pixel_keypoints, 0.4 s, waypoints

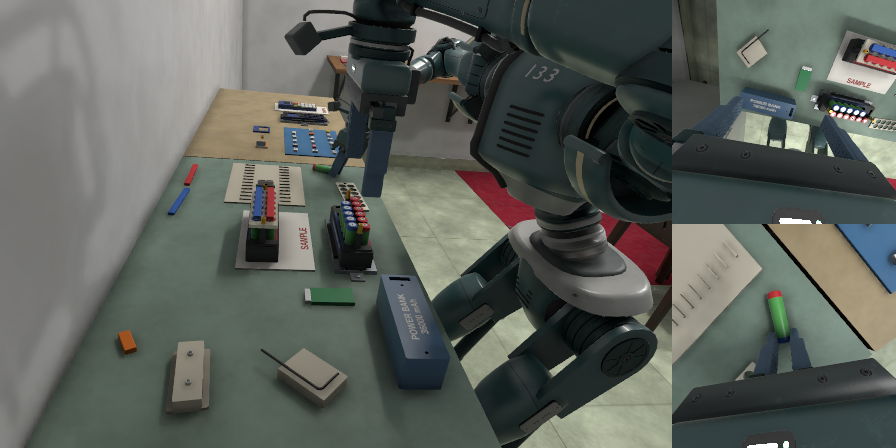R 0 -135 1135, -41 73 54, 40 -39 83, 17. L 31 -69 527, -11 88 46, -12 -47 87, 110. Base. Camera 417, 11 -88 -46

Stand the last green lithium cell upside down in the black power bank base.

R519339481498406483502401478
